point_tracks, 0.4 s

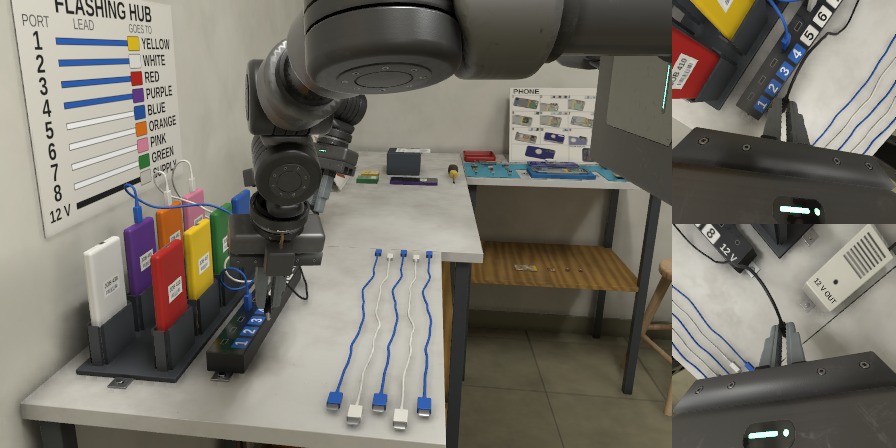R -40 -37 1187, -26 97 1, -78 -21 59, 8. L -89 94 779, -16 78 61, 97 0 26, 8. Base. Camera 394, 0 -96 -28
0: (330.6, 146.1, 1.186)
1: (320.4, 205.8, 1.178)
2: (309.7, 203.0, 1.195)
10: (276.4, 223.6, 0.706)
11: (278.0, 294.6, 0.783)
12: (256.4, 295.3, 0.775)
base: (0.000, 0.000, 0.000)

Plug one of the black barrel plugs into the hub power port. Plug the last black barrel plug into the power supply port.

0: (335.1, 145.3, 1.207)
1: (310.0, 197.8, 1.185)
2: (304.1, 195.8, 1.200)
10: (294.8, 222.8, 0.722)
11: (281.2, 273.1, 0.817)
12: (267.3, 275.0, 0.809)
